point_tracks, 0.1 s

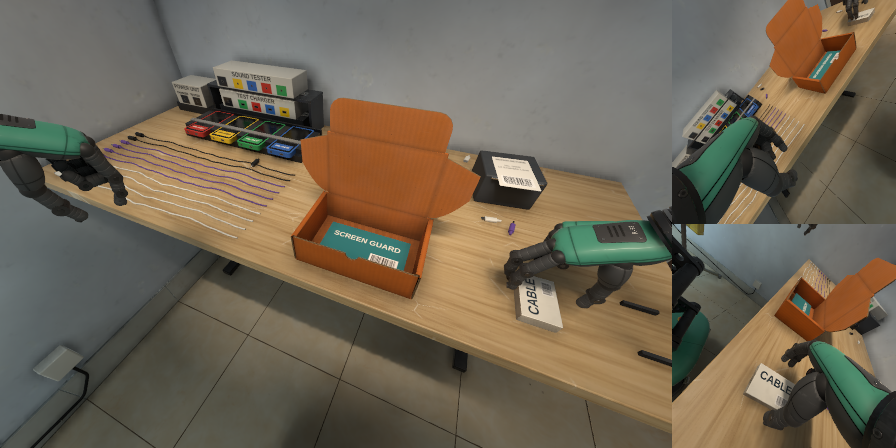R 321 99 394, -1 71 71, -92 -29 27, 79, tips 15 0 124, 24 95 125, 6 94 125, -10 40 66, -21 39 59. L -328 -26 361, 1 70 71, -74 48 -47, 18, tips 15 -24 124, 15 -71 126, 6 -43 74, -10 -41 66, -22 -39 60. Base. Head 0 31. Camera 1195, 0 -71 -71
0: (607.1, 234.5, 0.309)
1: (586.6, 300.5, 0.381)
2: (511.4, 277.2, 0.408)
3: (0.015, 0.000, 0.124)
4: (0.024, 0.095, 0.125)
5: (0.006, 0.094, 0.125)
6: (-0.010, 0.040, 0.066)
7: (-0.021, 0.039, 0.059)
10: (22.0, 117.7, 0.276)
11: (80.5, 210.1, 0.352)
12: (112.5, 197.8, 0.370)
13: (0.015, -0.024, 0.124)
14: (0.015, -0.071, 0.126)
15: (0.006, -0.043, 0.074)
16: (-0.010, -0.041, 0.066)
17: (-0.022, -0.039, 0.060)
base: (0.000, 0.000, 0.000)
head: (0.002, 0.541)

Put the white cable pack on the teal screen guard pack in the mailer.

0: (595.3, 244.5, 0.323)
1: (574.6, 305.2, 0.396)
2: (508.2, 284.3, 0.421)
3: (0.015, 0.004, 0.124)
4: (0.024, 0.091, 0.125)
5: (0.006, 0.091, 0.125)
6: (-0.010, 0.040, 0.065)
10: (21.9, 117.2, 0.275)
11: (80.3, 209.8, 0.352)
12: (112.5, 197.4, 0.370)
14: (0.015, -0.070, 0.126)
16: (-0.010, -0.041, 0.065)
17: (-0.021, -0.039, 0.060)
